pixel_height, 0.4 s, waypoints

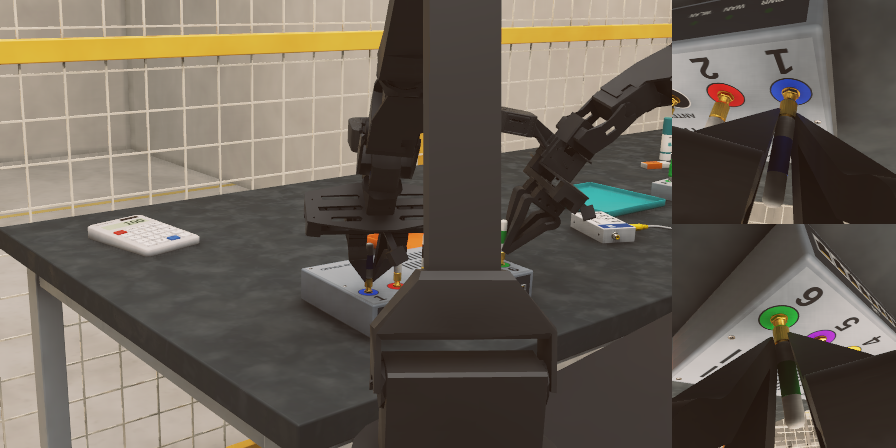R 215 303 1050, -57 82 -1, 3 0 -100, 8. L 42 304 939, -6 83 55, -99 1 -11, 8. Camera 376, 0 26 97, 100 -2 0

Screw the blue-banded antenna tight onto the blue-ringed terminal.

R530237073500502500492 L393262071500503501492
